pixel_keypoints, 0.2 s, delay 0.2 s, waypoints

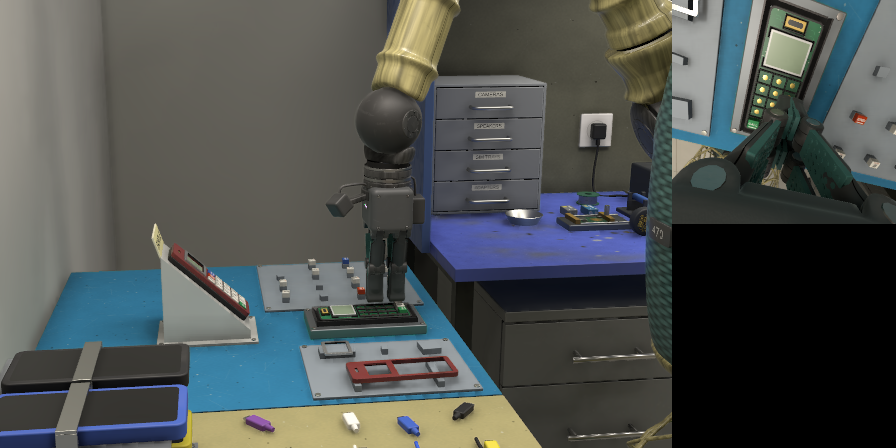R 67 89 1269, -1 97 25, -14 -24 96, 0. Camera 440, 0 -97 -25

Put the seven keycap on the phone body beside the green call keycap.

R525449516525581508520569524
